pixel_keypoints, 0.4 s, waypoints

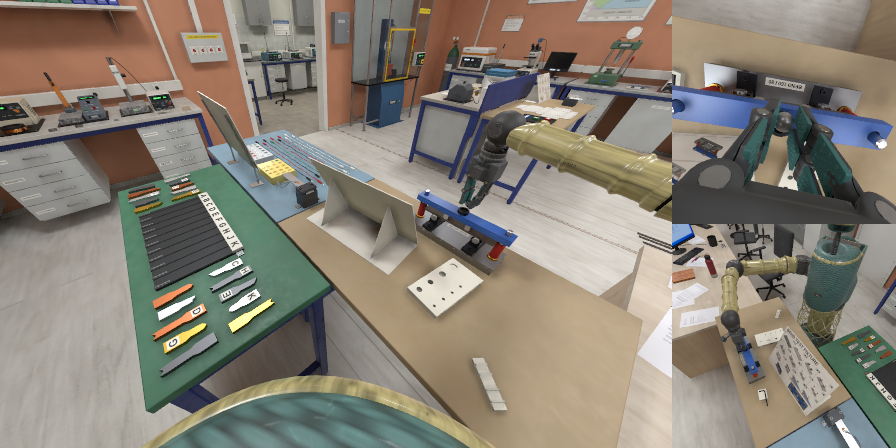R 452 -81 750, 0 76 65, 53 55 -64, 21. Base. Camera 613, 0 -76 -65

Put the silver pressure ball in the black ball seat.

R645419498626465490632470507 B500500500
